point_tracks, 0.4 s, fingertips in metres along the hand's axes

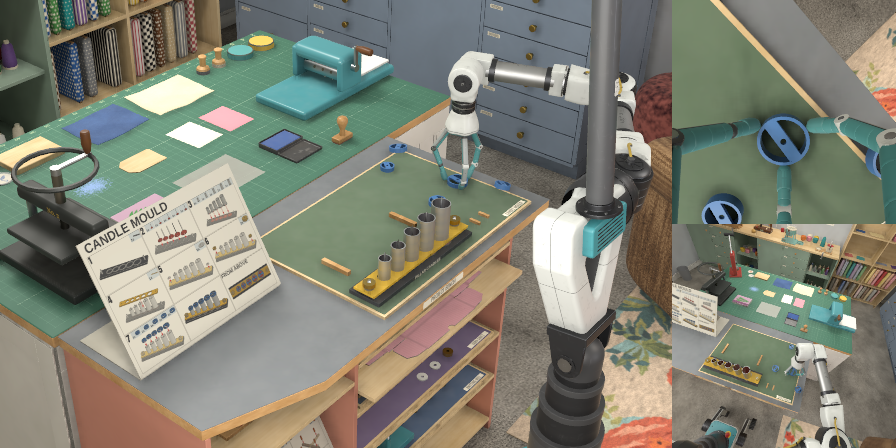R 319 -118 2708, 0 84 55, 92 22 -34, 55, tips 0 -35 199, 29 17 199, -29 17 199. Base. Camera 2275, 1 -83 -55
0: (460.0, 137.6, 2.642)
1: (443.4, 175.1, 2.720)
2: (470.8, 181.0, 2.695)
3 thumb: (0.000, -0.035, 0.199)
4 index: (0.029, 0.017, 0.199)
5 middle: (-0.029, 0.017, 0.199)
base: (0.000, 0.000, 0.000)

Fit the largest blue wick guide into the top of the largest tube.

0: (460.1, 137.6, 2.642)
1: (444.3, 175.3, 2.720)
2: (470.0, 180.8, 2.696)
3 thumb: (0.000, -0.033, 0.199)
4 index: (0.027, 0.016, 0.199)
5 middle: (-0.027, 0.015, 0.199)
